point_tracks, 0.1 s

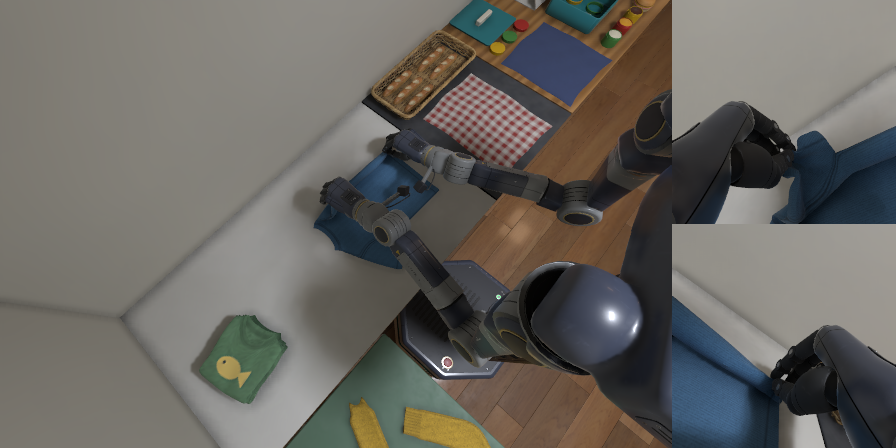R 164 -224 1032, -35 -4 93, -64 -72 -27, 0, tips 17 45 122, 23 56 127, 3 52 124, -12 48 122, -27 50 110. L -4 -86 937, -33 -1 95, 65 72 23, 0, tips 18 -52 120, 21 -60 127, 4 -48 122, -12 -49 122, -28 -51 109. Base. Camera 930, -4 -35 -94
0: (410.5, 143.1, 0.920)
1: (390.4, 152.7, 1.034)
2: (386.5, 147.7, 1.029)
3: (0.017, 0.045, 0.122)
4: (0.023, 0.056, 0.127)
5: (0.003, 0.052, 0.124)
6: (-0.012, 0.048, 0.122)
7: (-0.027, 0.050, 0.110)
10: (349.2, 188.5, 0.824)
11: (335.8, 195.0, 0.940)
12: (331.1, 189.6, 0.935)
13: (0.018, -0.052, 0.120)
14: (0.021, -0.060, 0.127)
15: (0.004, -0.048, 0.122)
16: (-0.012, -0.049, 0.122)
17: (-0.028, -0.051, 0.109)
base: (0.000, 0.000, 0.000)

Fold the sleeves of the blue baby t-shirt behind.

0: (411.8, 144.9, 0.920)
1: (390.9, 153.6, 1.035)
2: (387.1, 148.5, 1.029)
3: (0.020, 0.075, 0.105)
4: (0.019, 0.031, 0.115)
5: (0.004, 0.044, 0.120)
7: (-0.027, 0.051, 0.110)
10: (354.0, 194.0, 0.827)
11: (339.0, 198.3, 0.942)
12: (334.4, 193.0, 0.936)
13: (0.020, -0.075, 0.105)
14: (0.020, -0.034, 0.115)
15: (0.005, -0.045, 0.120)
